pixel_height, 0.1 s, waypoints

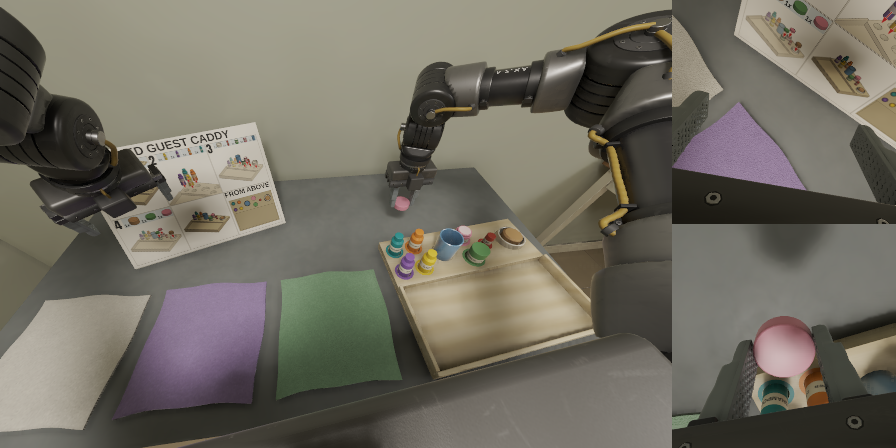R 184 442 472, 0 100 1, 99 0 12, 43. L -365 291 288, -35 87 33, 69 0 72, 110. Base. Head -11 49. Camera 555, 0 75 66, 100 0 0

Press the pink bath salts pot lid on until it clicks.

R411202118499499500490 L130209264499501499500 B500500500 E502500
